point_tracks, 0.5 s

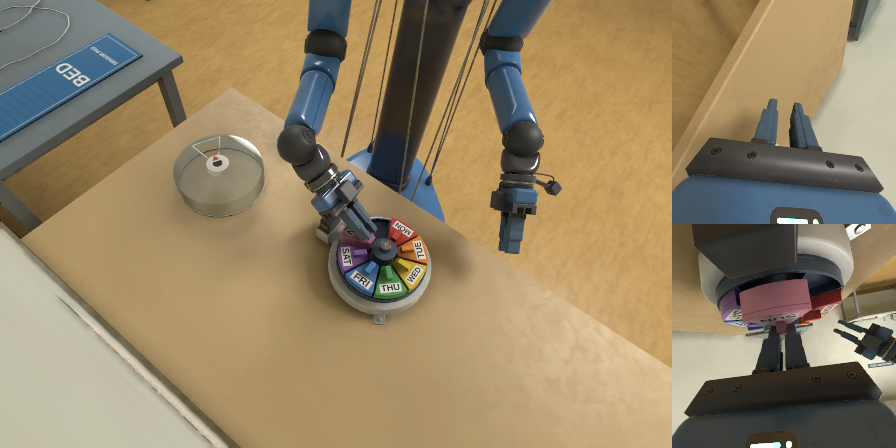R 62 13 898, 62 74 26, 60 -66 44, 11. L 365 48 921, -9 99 10, 4 10 -99, 21. Base. Camera 1677, 7 -52 -85
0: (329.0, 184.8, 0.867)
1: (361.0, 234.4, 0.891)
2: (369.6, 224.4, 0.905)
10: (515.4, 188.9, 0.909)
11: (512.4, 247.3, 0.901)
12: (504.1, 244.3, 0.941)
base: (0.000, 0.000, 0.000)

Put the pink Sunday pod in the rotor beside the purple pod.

0: (329.1, 186.8, 0.870)
1: (362.4, 234.4, 0.897)
2: (368.0, 228.0, 0.906)
